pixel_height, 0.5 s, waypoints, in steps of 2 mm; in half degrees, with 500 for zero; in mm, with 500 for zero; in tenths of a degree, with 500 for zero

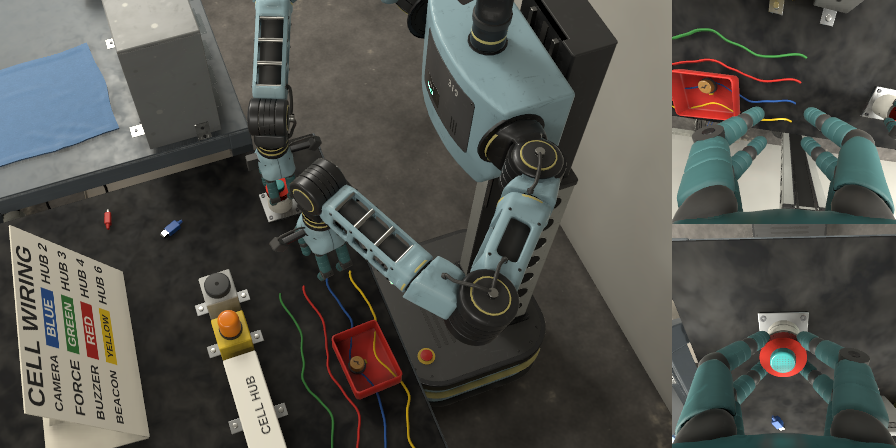R -141 1353 927, 0 100 0, 32 0 -95, 27, tips 19 -22 130, 19 21 130, -19 23 131, -19 -24 131. L -49 1272 722, 0 100 0, -49 0 87, 41, tips 19 28 131, 19 -28 132, -19 -28 131, -19 28 131. Base. Camera 2344, -2 85 53, 100 2 0

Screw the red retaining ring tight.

R278187495500523500501t500498500i500502500m500502500r500498500 L322257536500500500499t500500500i500500500m500500500r500500500 B500500500
